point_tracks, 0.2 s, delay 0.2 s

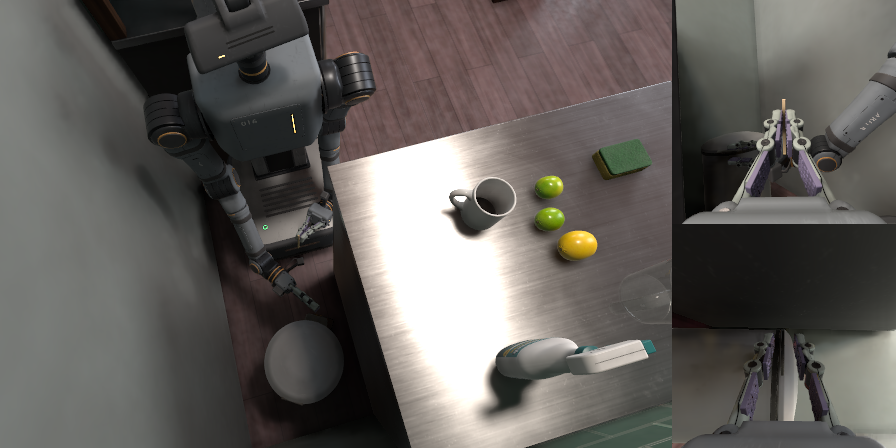R -74 267 1351, 78 60 -19, 1 -31 -95, 26. L -111 38 1336, -46 57 -69, -87 -46 20, 3. Camera 1723, 0 -31 -95
0: (284.6, 281.6, 1.375)
1: (312.6, 305.4, 1.373)
2: (311.9, 303.6, 1.329)
10: (318.5, 214.3, 1.418)
11: (297.6, 233.1, 1.338)
12: (303.7, 236.4, 1.334)

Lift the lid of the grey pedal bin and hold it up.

0: (281.6, 289.2, 1.368)
1: (309.5, 312.7, 1.354)
2: (309.1, 312.1, 1.335)
10: (318.5, 214.3, 1.419)
11: (298.0, 233.3, 1.338)
12: (303.3, 236.2, 1.334)
